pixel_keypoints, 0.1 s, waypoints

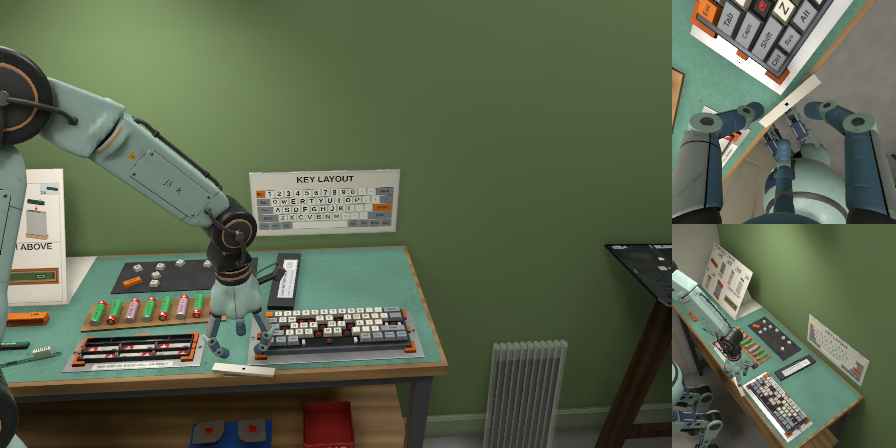R -173 216 907, -1 86 50, 18 50 -85, 51, tips 0 -34 147, 29 17 147, -29 17 147. Base. Camera 716, 1 -86 -50

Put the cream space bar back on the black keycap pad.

R391614505403668507393712501t500500500i501500500m500500500 B500500500
